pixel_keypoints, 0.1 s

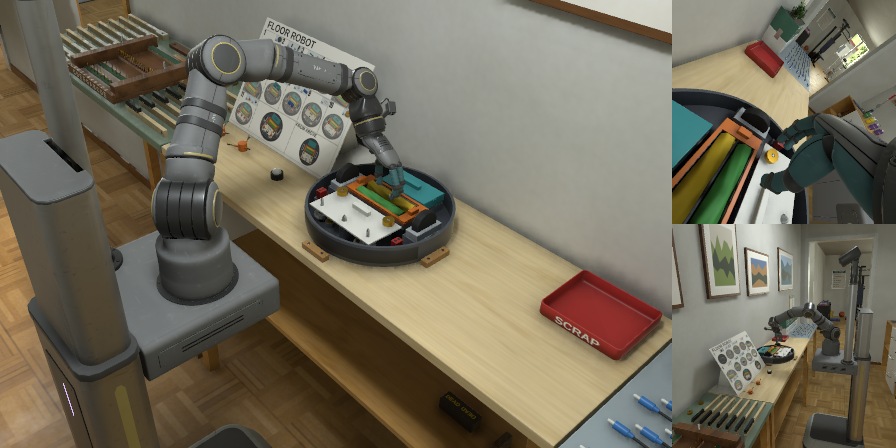R 107 -78 1464, 0 81 59, 48 52 -71, 45, tips 12 11 105, 20 68 105, 6 68 105. Base. Camera 922, 1 -81 -59

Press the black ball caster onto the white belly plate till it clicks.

R549356519534422514561438521t500500500i500500500m500500500 B500500500
